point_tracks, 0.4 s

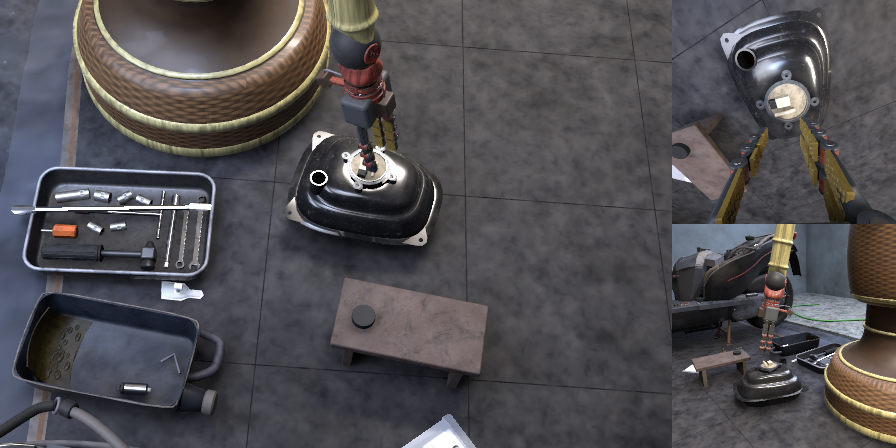R 77 -133 1617, 17 55 82, 47 -78 42, 46. Camera 1579, 5 -48 -88
0: (368.1, 107.4, 1.518)
1: (369.0, 163.8, 1.603)
2: (385.1, 136.9, 1.631)

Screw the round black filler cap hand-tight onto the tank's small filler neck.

0: (363.9, 156.1, 1.470)
1: (356.8, 214.7, 1.552)
2: (385.6, 183.9, 1.583)
